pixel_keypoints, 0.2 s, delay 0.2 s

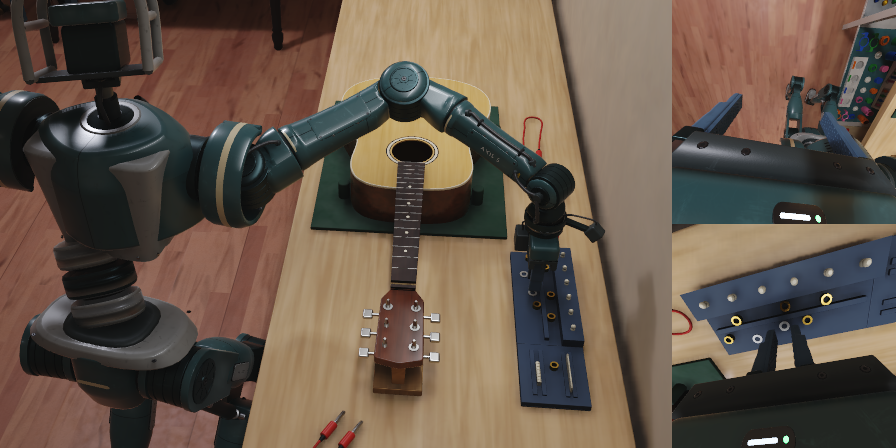R 355 98 1530, 2 76 65, -11 64 -76, 21. L -572 -406 1700, 2 76 65, 96 16 -23, 110. Base. Camera 1119, -2 -76 -65

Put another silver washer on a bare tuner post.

R703519509 L198123500 B500500500
